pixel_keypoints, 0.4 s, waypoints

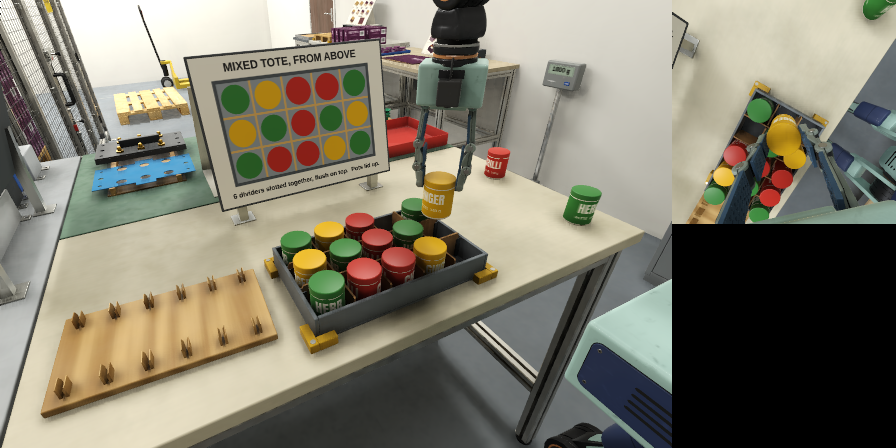R 180 -84 636, 4 85 53, 94 15 -30, 52. Base. Camera 436, -4 -85 -53

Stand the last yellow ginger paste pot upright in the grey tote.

R610350527584447522621453527 B500500500
